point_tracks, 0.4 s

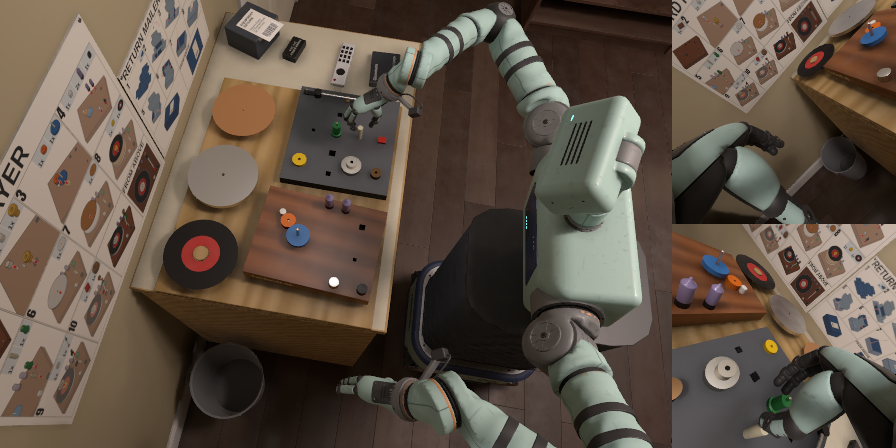R 65 -245 1141, -4 39 92, -99 8 -8, 30, tips 13 18 104, 20 61 105, 6 61 105. L 62 305 855, -4 39 92, 99 16 -2, 81, tips 13 10 103, 18 -89 104, 3 -90 105. Base. Camera 1095, 4 -39 -92
0: (366.6, 91.8, 1.031)
1: (371.7, 122.8, 1.143)
2: (351.5, 124.2, 1.139)
3: (0.013, 0.018, 0.104)
4: (0.020, 0.061, 0.105)
5: (0.006, 0.061, 0.105)
10: (376.6, 384.3, 0.744)
11: (395.5, 393.4, 0.854)
12: (341.5, 384.3, 0.856)
13: (0.013, 0.010, 0.103)
14: (0.018, -0.089, 0.104)
15: (0.003, -0.090, 0.105)
base: (0.000, 0.000, 0.000)

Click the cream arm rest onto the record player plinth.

0: (365.2, 89.7, 1.069)
1: (370.3, 119.7, 1.182)
2: (350.8, 121.0, 1.178)
4: (0.020, 0.060, 0.105)
5: (0.006, 0.060, 0.106)
10: (376.5, 384.4, 0.744)
11: (395.4, 393.5, 0.854)
12: (341.4, 384.4, 0.856)
